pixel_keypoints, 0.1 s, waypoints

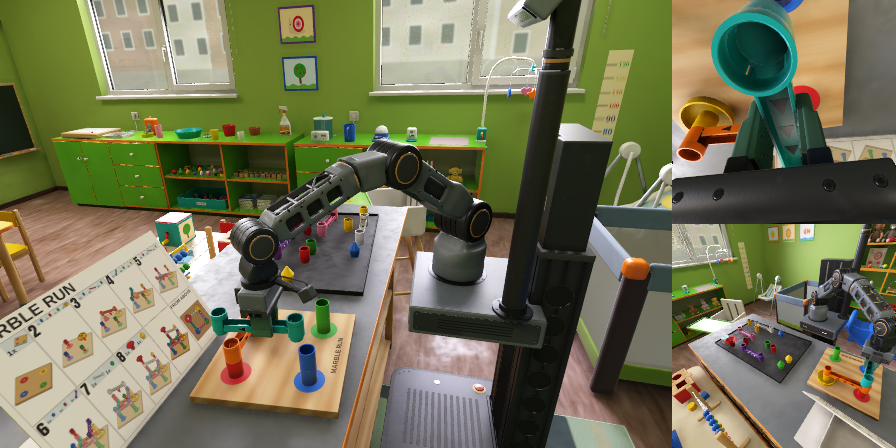R -140 203 765, 4 92 39, -17 39 -90, 23. Base. Camera 624, -4 -92 -40

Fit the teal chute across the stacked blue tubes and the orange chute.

R429579490437653477434662504 B500500500
